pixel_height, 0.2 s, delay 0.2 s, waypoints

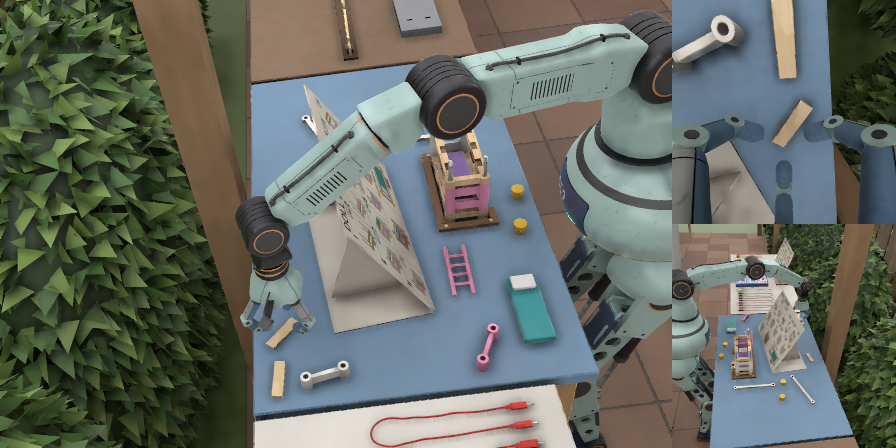R -203 1119 856, 0 100 0, -80 0 60, 44, tips 0 -30 133, 26 15 133, -26 15 132. Base. Camera 1164, -7 71 70, 100 10 0

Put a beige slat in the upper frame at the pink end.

R283322041500499500501t500500500i500500500m501500501 B500500500
